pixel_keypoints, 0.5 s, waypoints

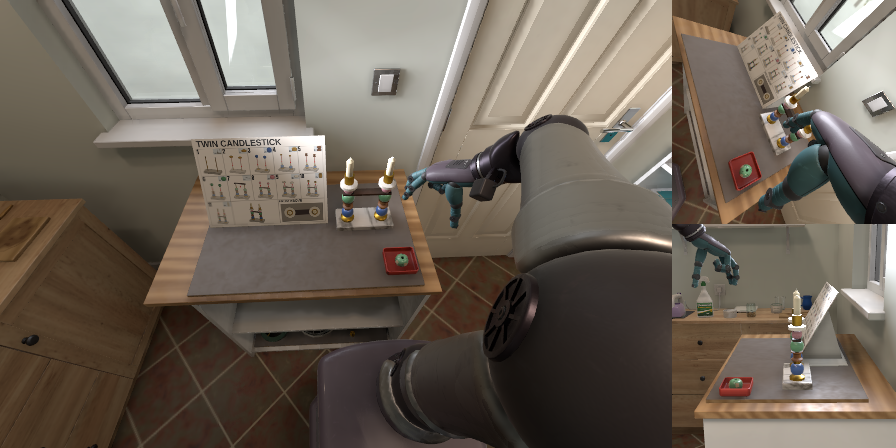R 203 -35 562, 0 62 78, -68 -57 45, 96, tips 15 -12 123, 24 106 124, 7 107 125, -10 40 66, -21 39 60. Base. Head -4 52. Camera 753, 0 -62 -78

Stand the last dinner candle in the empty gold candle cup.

done
